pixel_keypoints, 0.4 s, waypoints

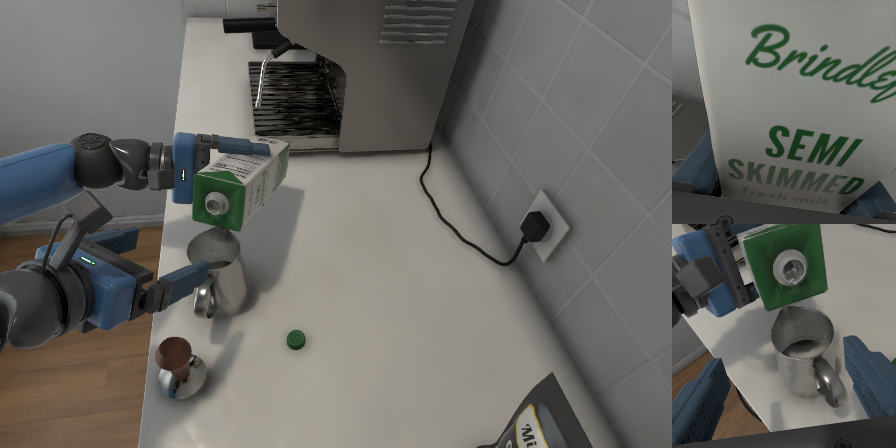R -206 38 499, 31 -18 94, 90 37 -22, 94. L -119 -76 646, 95 5 30, -18 88 44, 70. Camera 565, 10 -67 -73

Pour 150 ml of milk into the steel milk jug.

R237594499 L340412502422448504424376484
